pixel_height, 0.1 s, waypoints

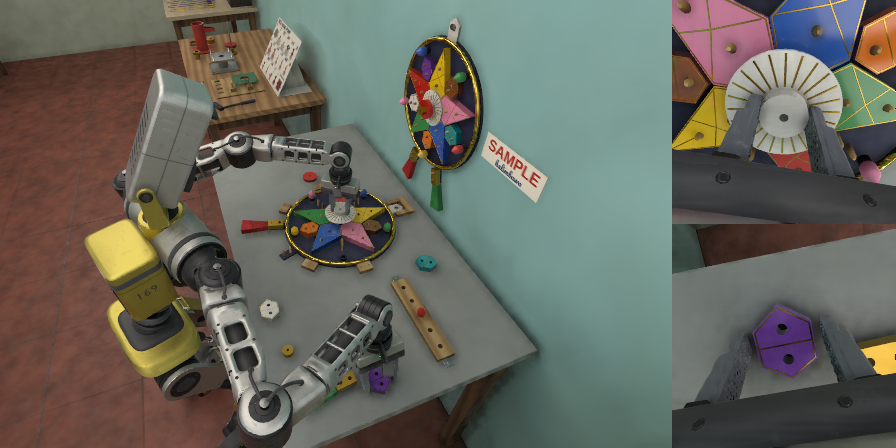R 100 880 379, 11 96 -25, -91 0 -41, 61. L 12 829 913, 0 100 0, -94 0 34, 39. Base. Camera 900, 0 70 71, 100 0 0

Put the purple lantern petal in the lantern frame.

R379379018500501500500 L339209069500501500490 B500500500
